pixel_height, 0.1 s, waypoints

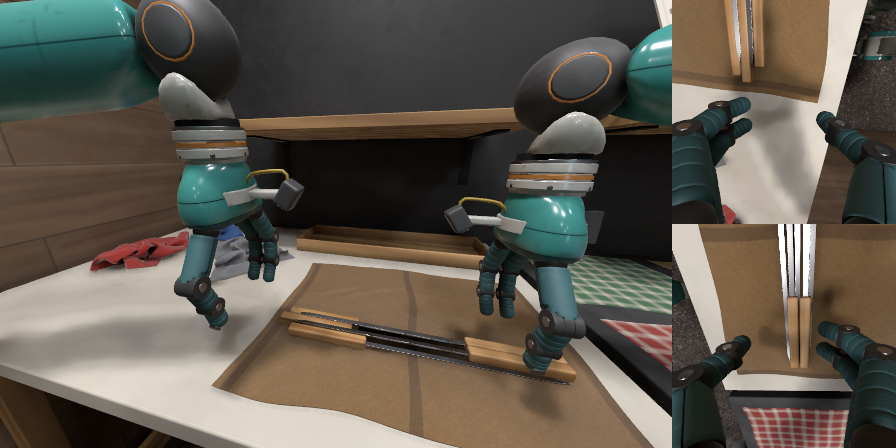R 197 180 205, -1 100 -6, 24 6 97, 66, tips 0 -42 146, 12 41 147, -12 41 147. L -112 150 233, 2 100 7, -23 7 -97, 65, tips 0 41 146, 12 -40 147, -12 -40 147. Base. Head 13 17. Camera 248, 0 29 96, 100 0 0

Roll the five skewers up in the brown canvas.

R543358068504500499501t500500500i500500500m500500500 L273316080503500499501t500500500i500500500m500500500 B500500500
